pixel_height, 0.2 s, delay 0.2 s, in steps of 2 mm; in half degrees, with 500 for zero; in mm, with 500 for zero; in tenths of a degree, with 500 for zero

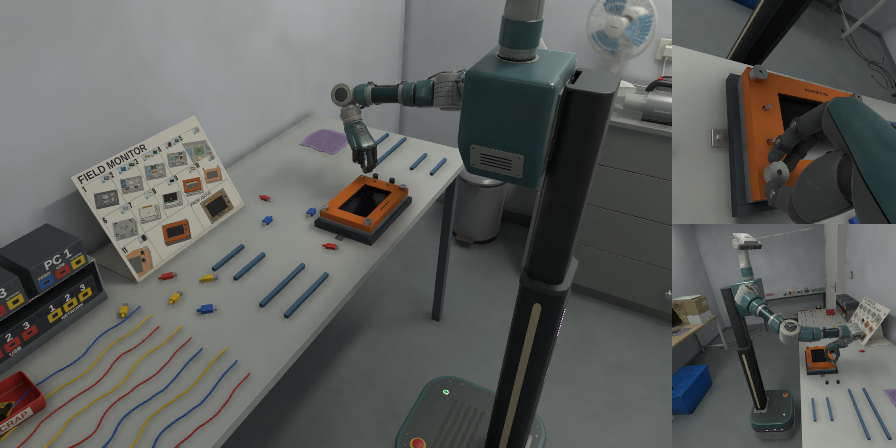R 77 826 1511, 0 100 0, 45 0 -89, 14, tips 15 32 124, 24 60 125, 6 61 125, -10 42 56, -22 41 51. Base. Camera 1715, -1 57 82, 100 2 0

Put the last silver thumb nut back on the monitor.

R361168441500487500487t502515495i498491497m500492497r500499501l500500500 B500500500
